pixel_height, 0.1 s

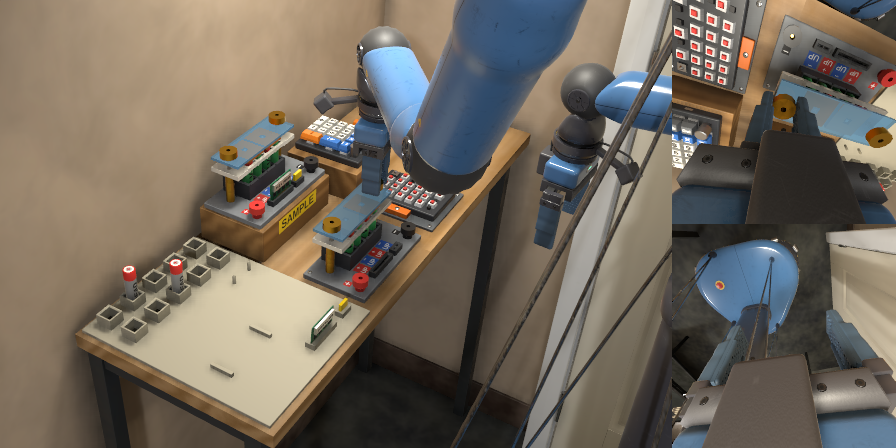R 363 777 1067, 0 100 0, 58 0 82, 94. L 86 773 1159, 0 100 1, -36 1 -93, 26. Base. Camera 876, 2 60 80, 100 -3 0

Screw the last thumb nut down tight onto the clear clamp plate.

R558221098 L374181103500515500494 B500500500
